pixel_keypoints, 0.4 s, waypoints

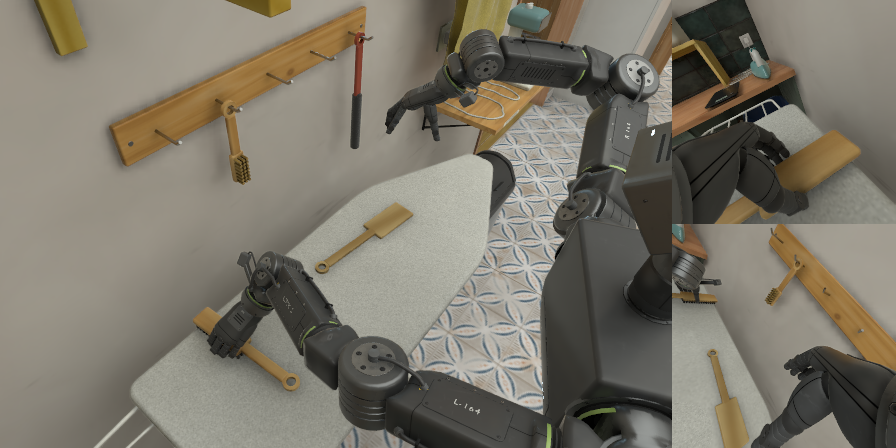R 161 -190 971, -2 70 71, -96 -21 17, 81, tips 13 -10 103, 18 89 104, 3 90 105, -11 90 102, -24 88 86. L -219 225 937, -26 52 81, 63 -55 55, 43, tips 13 -8 105, 18 -66 106, 3 -61 106, -10 -61 102, -23 -60 92. Camera 1744, 3 -70 -72

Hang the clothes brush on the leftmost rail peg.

R584284500 L396633499401652498380679502t500502500i500508500m500499500r500500499l500498500
